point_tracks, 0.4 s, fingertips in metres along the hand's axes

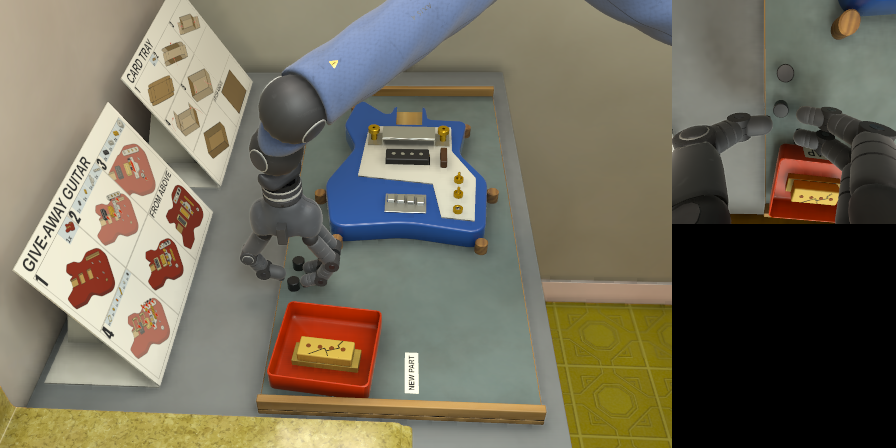R -69 88 1201, 6 74 67, 100 1 -10, 25, tips 0 -25 159, 15 23 160, -15 23 160. Base. Camera 911, -5 -74 -67
0: (286.0, 222.7, 1.120)
1: (280.0, 275.9, 1.203)
2: (307.0, 276.4, 1.198)
3 thumb: (0.000, -0.025, 0.159)
4 index: (0.015, 0.023, 0.160)
5 middle: (-0.015, 0.023, 0.160)
base: (0.000, 0.000, 0.000)

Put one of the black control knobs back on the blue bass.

0: (286.5, 224.0, 1.122)
1: (280.3, 276.9, 1.205)
2: (307.3, 277.4, 1.200)
5 middle: (-0.015, 0.022, 0.160)
